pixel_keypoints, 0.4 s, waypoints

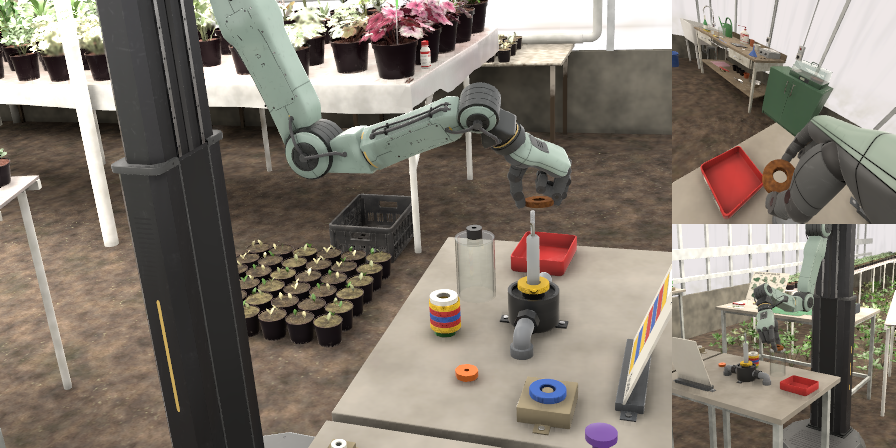R 393 -49 1707, 9 76 64, 100 -7 -4, 32, tips 20 21 149, 20 89 150, 8 54 75, -13 52 68. Base. Camera 815, -9 -92 -37

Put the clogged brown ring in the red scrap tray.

R714434582698510569713504578t501513498i501488498m500500500r500500500 B500500500
